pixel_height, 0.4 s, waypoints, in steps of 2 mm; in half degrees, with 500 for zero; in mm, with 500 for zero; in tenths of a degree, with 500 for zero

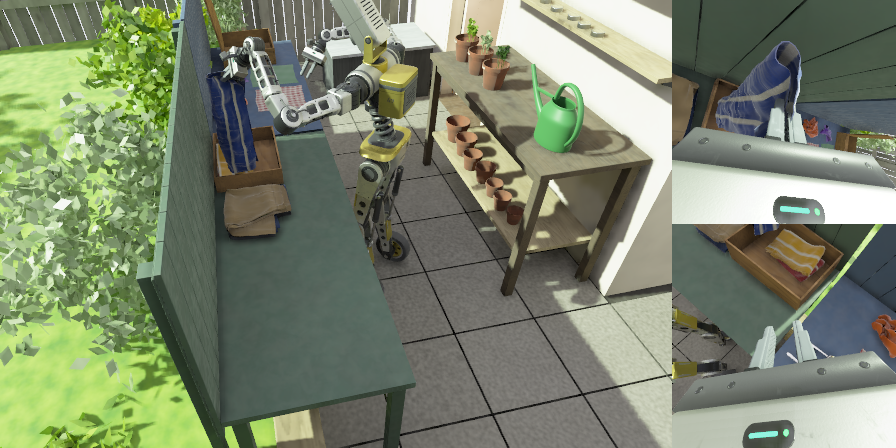R -178 1006 2235, -49 70 -52, -85 -24 47, 25. L -455 794 1758, -69 67 27, -20 -53 82, 3. Base. Camera 2112, -2 66 75, 100 3 0

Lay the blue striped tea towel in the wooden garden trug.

R304074553 L224089635499476499501 B500500500
